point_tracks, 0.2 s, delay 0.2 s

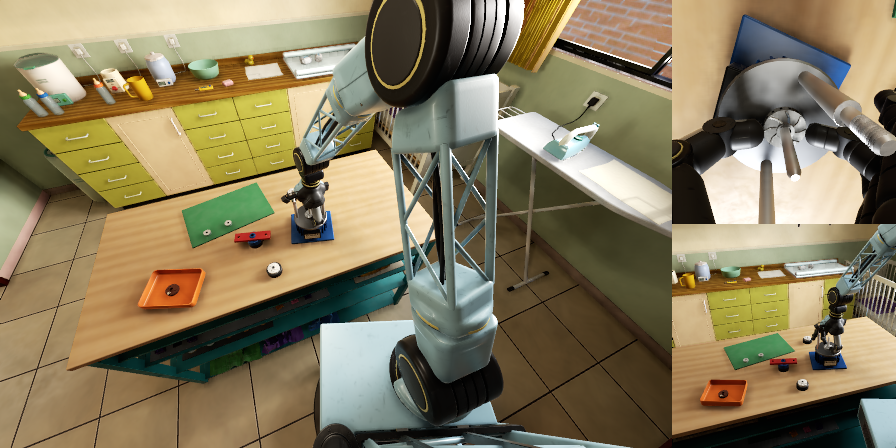R -99 -37 905, -10 55 83, -44 -77 45, 37, tips 0 -30 157, 30 95 176, 0 30 159, -30 95 176. Camera 784, 0 -61 -79
0: (309.6, 193.1, 0.806)
1: (312.2, 219.0, 0.892)
2: (306.4, 207.9, 0.918)
3: (0.000, -0.030, 0.157)
4: (0.030, 0.095, 0.176)
5: (0.000, 0.030, 0.159)
6: (-0.030, 0.095, 0.176)

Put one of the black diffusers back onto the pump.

0: (309.5, 192.5, 0.803)
1: (312.7, 219.8, 0.888)
2: (305.7, 206.3, 0.919)
3: (0.000, -0.036, 0.158)
4: (0.030, 0.122, 0.159)
5: (0.000, 0.034, 0.160)
6: (-0.030, 0.121, 0.160)
